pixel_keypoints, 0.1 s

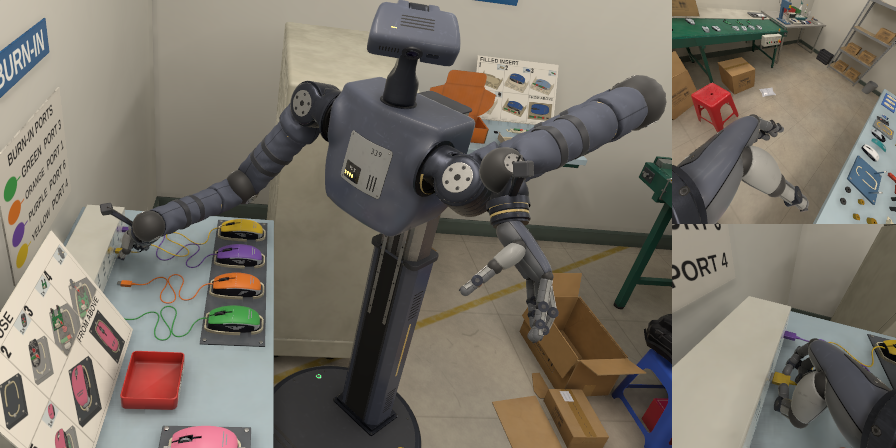R -561 76 1543, -57 69 44, 0 -54 84, 5, tips 16 33 106, 18 60 109, 6 46 63, -10 43 56, -22 42 51. L 243 126 858, -55 81 -18, -83 -53 16, 96, tips 15 12 123, 21 -106 124, 4 -106 125, -13 -107 122, -28 -104 102. Base. Camera 991, 14 -84 -53

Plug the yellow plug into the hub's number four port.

R301495499281544501283539497t506525483i507474480m500500500r500500500l501500499 L702527499628595499697660499 B500500500
